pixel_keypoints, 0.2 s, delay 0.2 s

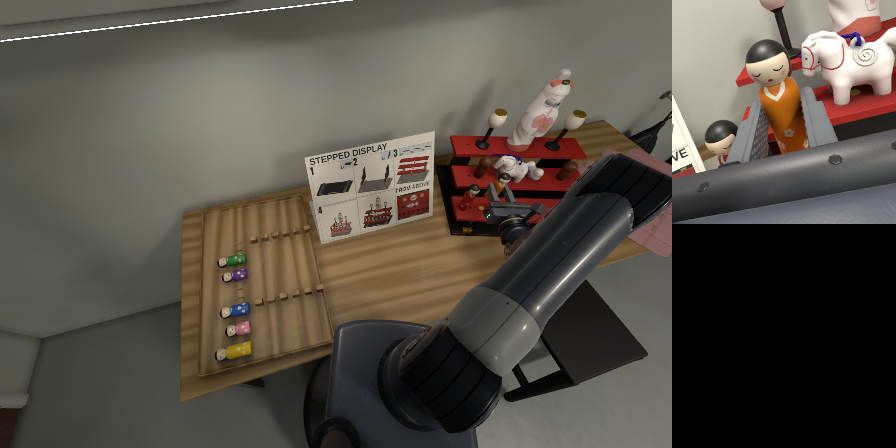R 495 -111 833, 3 -84 54, 100 3 -1, 31. Base. Head 6 57. Camera 825, 0 -54 -84

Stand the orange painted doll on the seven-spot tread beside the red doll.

R664507551649459547656460547
